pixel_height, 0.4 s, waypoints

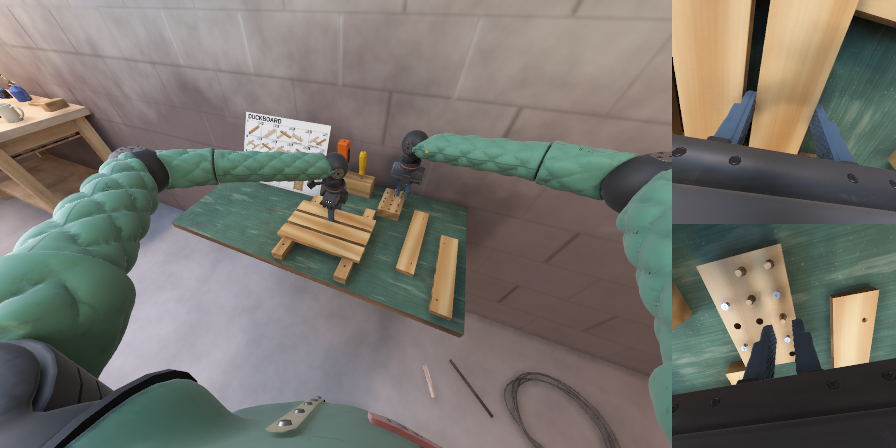R 264 559 712, 0 100 0, 92 0 -39, 19. L -4 594 630, 0 100 0, 39 0 92, 57. Base. Head 11 45. Camera 641, 0 72 70, 100 0 0

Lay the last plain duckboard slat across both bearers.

R401193082500500500500 L334218024500500501490 B500500500 E500500
